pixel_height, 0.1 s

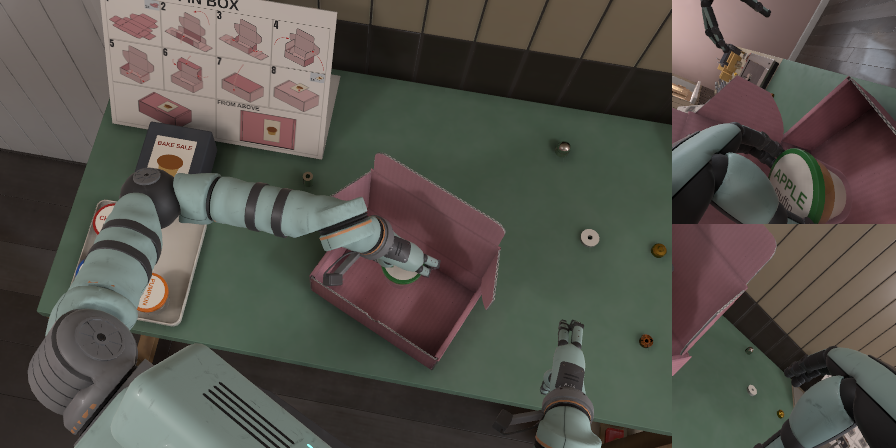R 328 1131 235, 12 94 32, 32 -34 88, 81, tips 13 -11 103, 18 90 104, 3 89 105. L 112 1190 399, 4 98 20, -97 -1 25, 65, tips 13 0 105, 18 -77 106, 3 -78 105. Base. Camera 1347, 0 93 37, 100 0 0

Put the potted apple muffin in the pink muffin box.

R555356216t500500500i500500500m500500500 L428269156500500499485t500491501i500505500m501503499 B500500500
